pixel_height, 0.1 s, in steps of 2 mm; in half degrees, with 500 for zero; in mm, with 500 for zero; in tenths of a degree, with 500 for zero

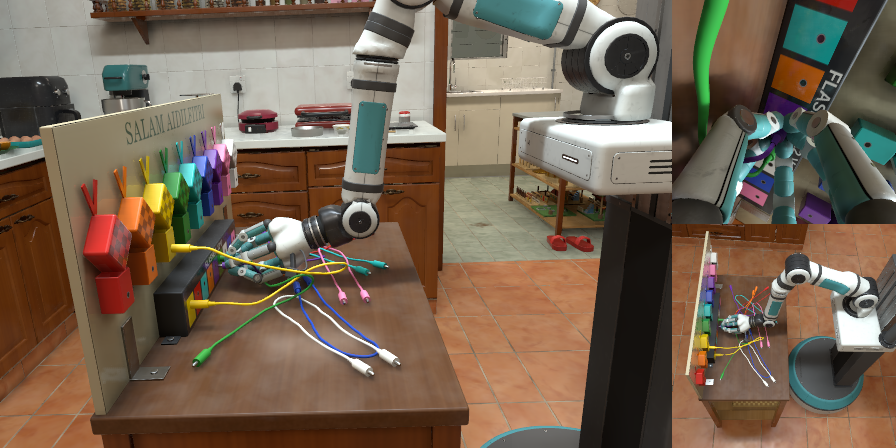R -204 339 910, -94 33 0, -26 -76 59, 6, tips 0 -13 146, 9 -3 146, 6 7 146, -6 8 146, -13 -3 147. Base. Camera 1184, -1 28 96, 100 4 0

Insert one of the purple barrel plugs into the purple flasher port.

R231262422500499501519t500524483i470510473m480473473r521472472l535510472 B500500500
